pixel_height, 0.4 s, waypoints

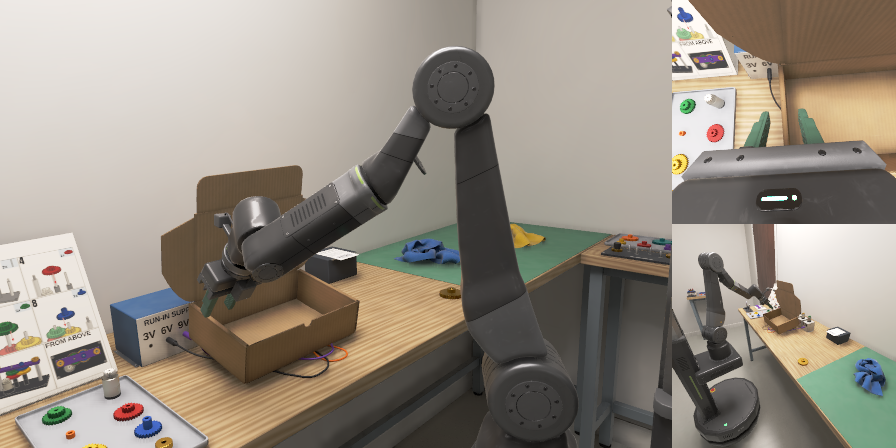R -234 335 902, -46 77 45, 70 0 71, 40. Base. Camera 476, -1 20 98, 100 4 0

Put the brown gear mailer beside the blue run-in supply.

R230282195501501499500 B500500500
